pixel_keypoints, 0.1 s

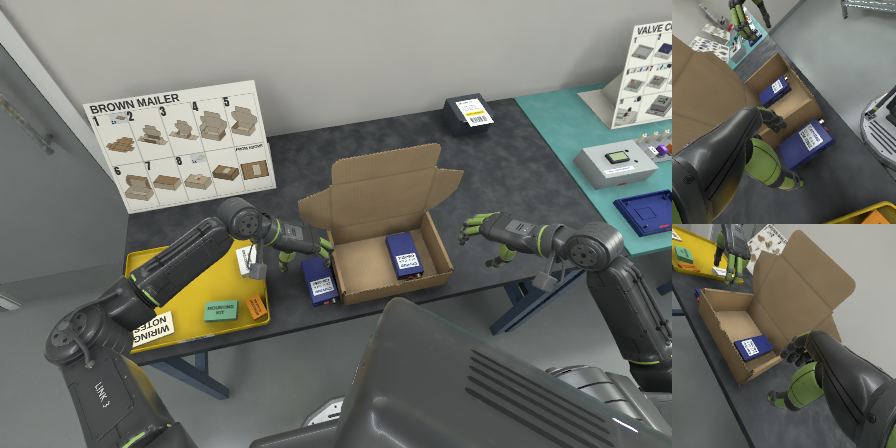R 303 58 779, -16 43 89, -70 -69 21, 56, tips 15 11 125, 21 82 126, 4 82 125, -13 82 121, -27 85 109. L -70 91 831, 0 55 83, -98 18 -11, 80, tips 15 1 125, 24 -94 126, 6 -94 125, -10 -40 66, -21 -39 60. Base. Camera 848, -1 -54 -84

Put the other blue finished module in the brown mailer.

R672503501652555502627521500t500499500i500500500m500499500r500500500l500501500 L465527532446572527491560528t500500500i500500500m500500500r500500500l500500500 B500500500
